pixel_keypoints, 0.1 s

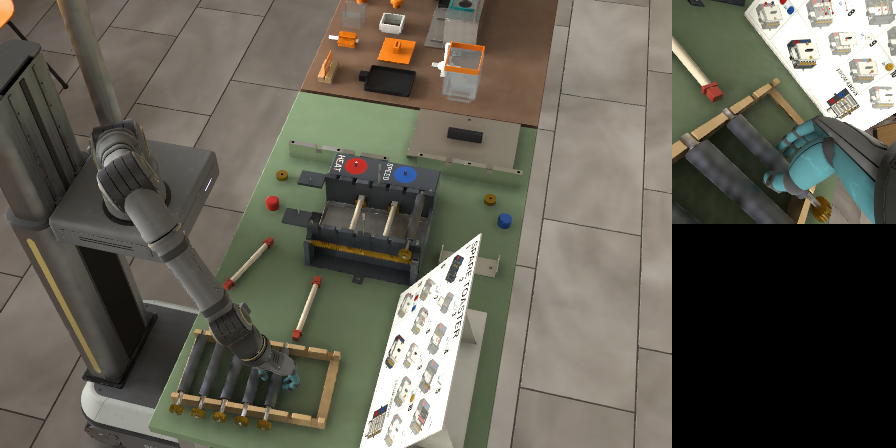R -121 313 1599, -18 60 78, 97 26 2, 31, tips 12 18 104, 17 62 106, 3 62 105. Base. Camera 1458, -3 -64 -77

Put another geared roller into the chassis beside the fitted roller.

R447690503426726502454736503t500500500i500500500m500500500
